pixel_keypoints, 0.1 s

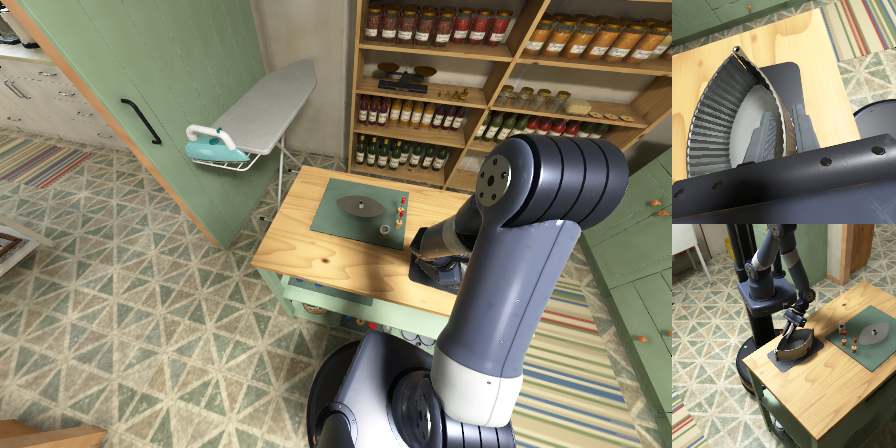R 385 167 677, 69 52 50, -20 80 -56, 22. Base. Camera 1524, 0 -59 -81

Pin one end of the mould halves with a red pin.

R601546471618560480620586470 B500500500
